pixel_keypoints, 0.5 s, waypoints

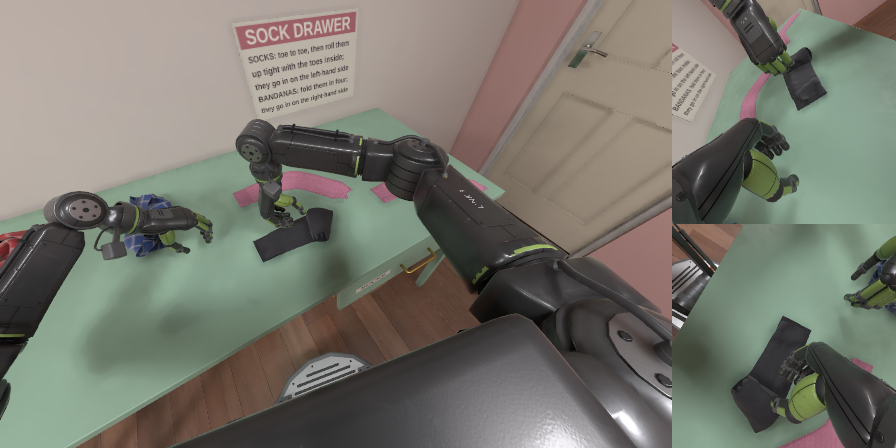R -108 -19 596, 57 32 76, -74 59 31, 29, tips 15 25 124, 21 69 125, 4 69 125, -13 70 121, -28 72 110. L -362 51 581, 0 61 80, -76 52 -40, 38, tips 15 -20 124, 21 -73 125, 4 -73 126, -12 -73 122, -28 -76 109. Base. Head -18 52. Camera 723, 0 -61 -79

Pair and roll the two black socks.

R422456490466476493450495494t500499500i500500500m500500500r500501500l500500500 L333484500347538497372518503t500500500i500500500m500500499r500500500l500500500 B500500500
